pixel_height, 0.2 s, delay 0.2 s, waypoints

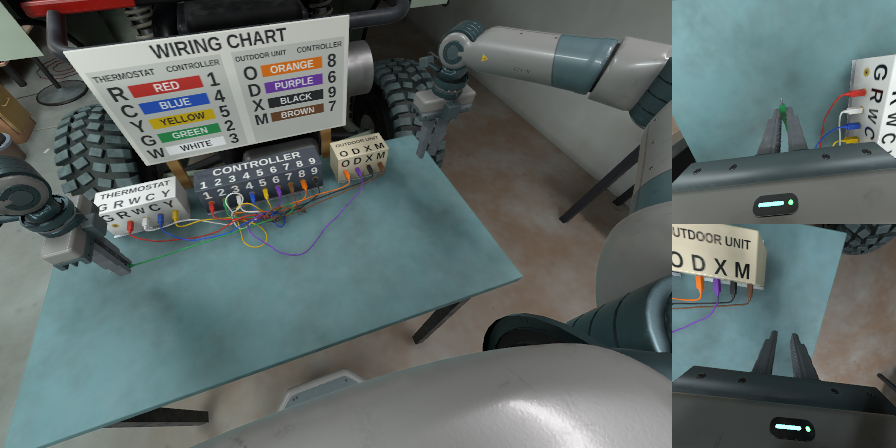R 244 504 596, 0 100 0, 95 0 32, 25. L -469 559 280, 1 100 0, -34 0 94, 11. Base. Camera 636, 0 82 58, 100 0 0

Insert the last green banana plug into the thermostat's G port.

R425150131 L116265077500503501489 B500500500
